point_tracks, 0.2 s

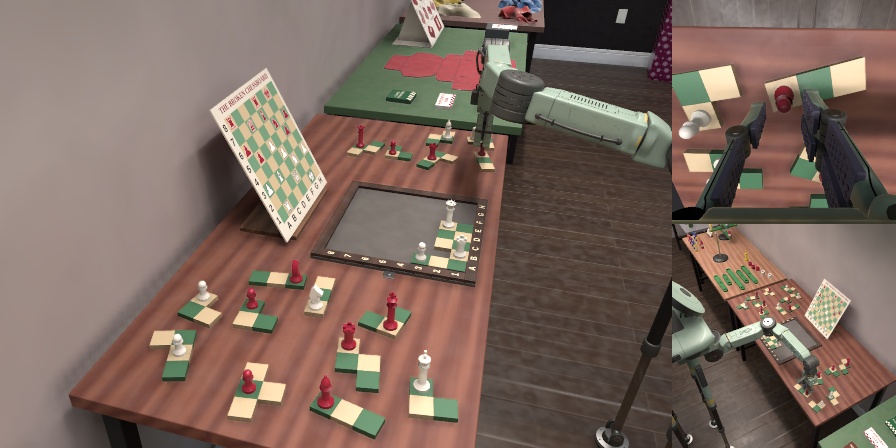R 422 -248 1676, -1 85 53, -27 51 -82, 35. Base. Camera 731, 1 -85 -53
0: (487.6, 96.4, 1.613)
1: (482.2, 133.0, 1.698)
2: (480.9, 140.4, 1.653)
base: (0.000, 0.000, 0.000)

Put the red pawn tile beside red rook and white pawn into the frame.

0: (486.6, 102.1, 1.620)
1: (481.2, 138.7, 1.703)
2: (480.0, 145.1, 1.664)
